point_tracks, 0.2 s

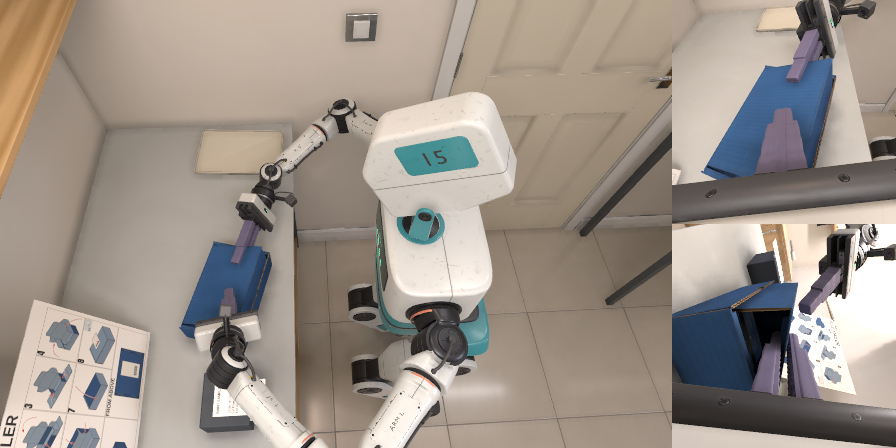R -249 94 1178, -26 88 -40, -31 -47 -83, 9. L -252 168 1092, -20 -39 90, 97 -18 13, 0. Base. Camera 2005, 1 -52 -86
0: (253.2, 218.9, 1.226)
1: (240.4, 262.1, 1.190)
2: (234.9, 257.5, 1.166)
10: (227.9, 323.3, 0.984)
11: (232.9, 293.0, 1.093)
12: (224.4, 294.7, 1.091)
base: (0.000, 0.000, 0.000)

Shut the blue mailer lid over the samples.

0: (253.2, 218.8, 1.226)
1: (239.4, 261.4, 1.186)
2: (235.7, 258.2, 1.170)
10: (228.5, 323.6, 0.983)
11: (233.2, 293.3, 1.093)
12: (224.6, 295.1, 1.090)
